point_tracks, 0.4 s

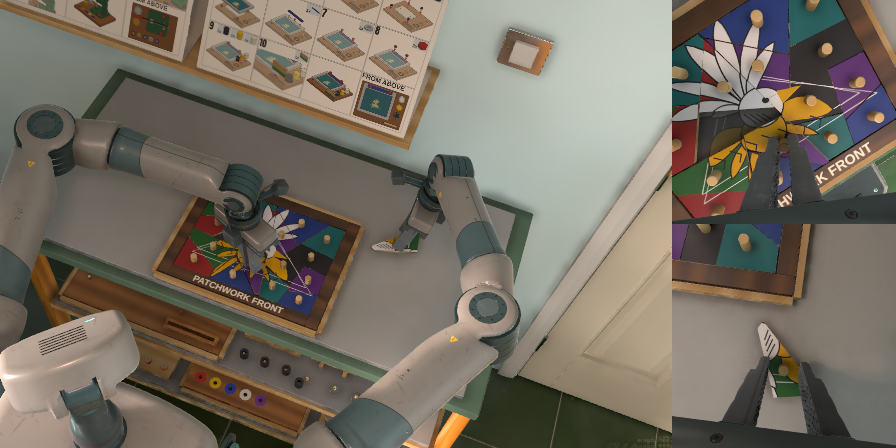R 143 28 1691, -28 47 84, 35 -76 54, 36. L -171 81 1613, 0 56 83, 72 58 -39, 12. Base. Camera 1451, 10 -55 -83
0: (422.5, 208.9, 1.590)
1: (397.6, 246.2, 1.676)
2: (405.7, 225.9, 1.706)
10: (245.9, 230.1, 1.514)
11: (256.5, 267.0, 1.607)
12: (246.0, 257.8, 1.619)
base: (0.000, 0.000, 0.000)

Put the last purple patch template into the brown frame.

0: (422.0, 210.1, 1.594)
1: (397.2, 247.3, 1.679)
2: (405.3, 227.0, 1.710)
10: (249.0, 231.1, 1.516)
11: (253.6, 266.0, 1.612)
12: (247.0, 259.9, 1.619)
